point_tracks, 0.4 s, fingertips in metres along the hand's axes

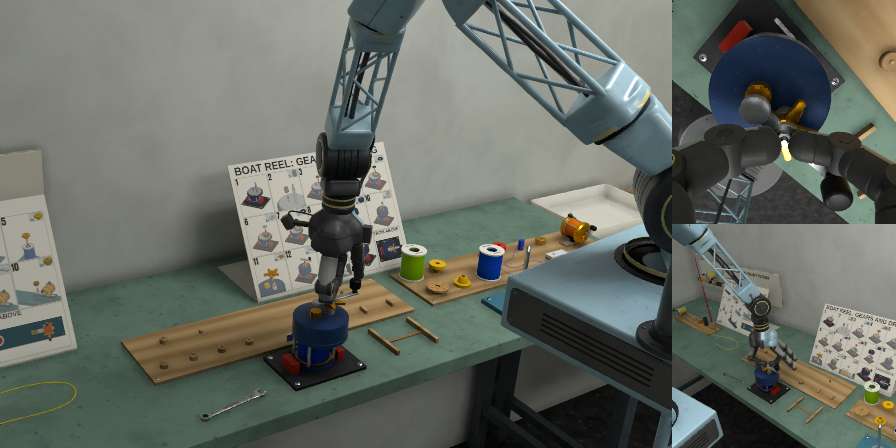R -9 133 1673, -7 92 39, 23 -37 90, 4, tips 0 -14 158, 30 112 167, 0 13 160, -30 109 169. Base. Camera 926, 7 -91 -40
0: (334.8, 235.9, 1.626)
1: (328.5, 297.2, 1.662)
2: (331.5, 291.5, 1.684)
3 thumb: (0.000, -0.014, 0.158)
4 index: (0.030, 0.112, 0.167)
5 middle: (0.000, 0.013, 0.160)
6 ring: (-0.030, 0.109, 0.169)
base: (0.000, 0.000, 0.000)

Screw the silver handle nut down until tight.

0: (334.7, 236.1, 1.625)
1: (329.4, 297.8, 1.661)
2: (331.2, 291.3, 1.684)
3 thumb: (0.000, -0.015, 0.158)
4 index: (0.030, 0.117, 0.163)
5 middle: (0.000, 0.014, 0.160)
6 ring: (-0.030, 0.111, 0.168)
